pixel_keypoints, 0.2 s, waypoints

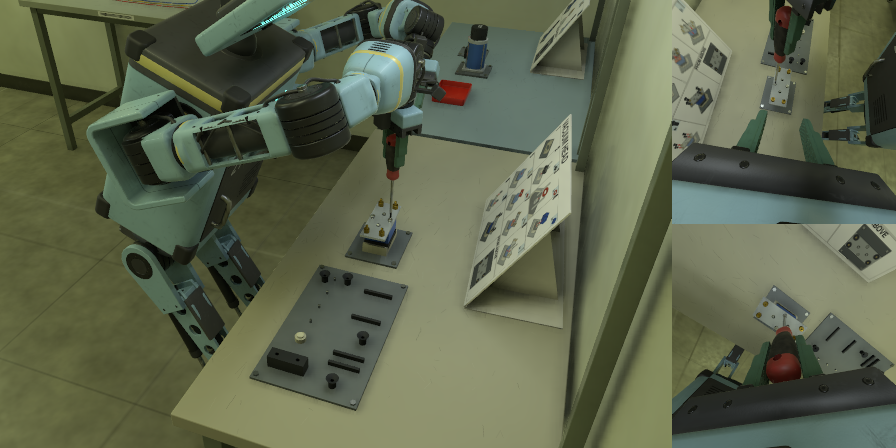R 119 -140 1285, -1 81 59, 48 52 -71, 33. L 152 -255 1406, -24 97 -8, -94 -21 28, 46. Base. Camera 856, 1 -82 -57

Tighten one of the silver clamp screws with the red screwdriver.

R560318500551397489560400511 L578257499552328500580335500 B500500500
